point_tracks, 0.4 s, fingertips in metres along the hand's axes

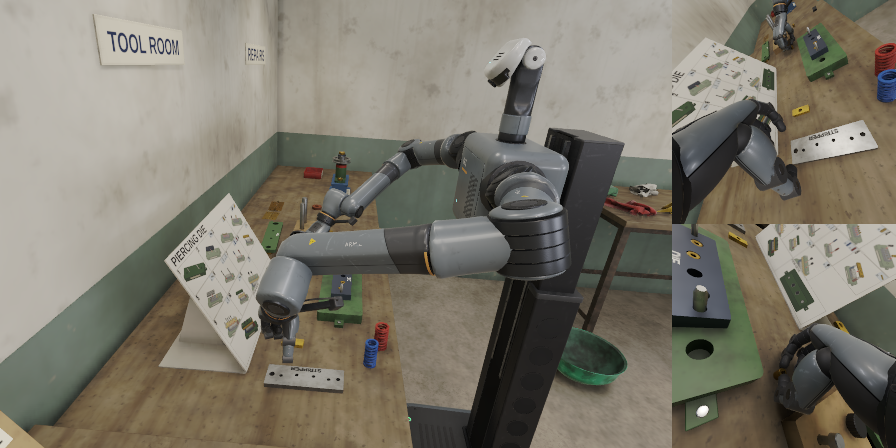R -76 129 1309, -6 92 38, -74 21 -64, 2, tips 17 32 107, 25 56 109, 6 44 74, -13 40 65. L -103 242 773, -5 93 35, 28 35 -89, 35, tips 17 -12 112, 27 -82 113, 6 -44 75, -13 -40 67. Base. Camera 633, 6 -92 -38
0: (313.7, 228.6, 1.264)
1: (314.7, 260.6, 1.316)
2: (309.7, 262.4, 1.302)
3 thumb: (0.017, 0.032, 0.107)
4 index: (0.025, 0.056, 0.109)
5 middle: (0.006, 0.044, 0.074)
6 ring: (-0.013, 0.040, 0.065)
10: (282.9, 292.8, 0.731)
11: (285.2, 354.7, 0.749)
12: (280.8, 337.3, 0.798)
13 thumb: (0.017, -0.012, 0.112)
14 index: (0.027, -0.082, 0.113)
15 middle: (0.006, -0.044, 0.075)
16 ring: (-0.013, -0.040, 0.067)
base: (0.000, 0.000, 0.000)

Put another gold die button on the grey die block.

0: (316.5, 221.4, 1.239)
1: (317.3, 254.3, 1.292)
2: (312.6, 256.0, 1.278)
3 thumb: (0.018, 0.039, 0.105)
4 index: (0.024, 0.048, 0.106)
5 middle: (0.006, 0.044, 0.070)
6 ring: (-0.013, 0.041, 0.062)
10: (282.7, 292.8, 0.731)
11: (285.1, 354.8, 0.749)
12: (280.6, 337.1, 0.798)
13 thumb: (0.017, -0.011, 0.112)
16 ring: (-0.013, -0.040, 0.066)
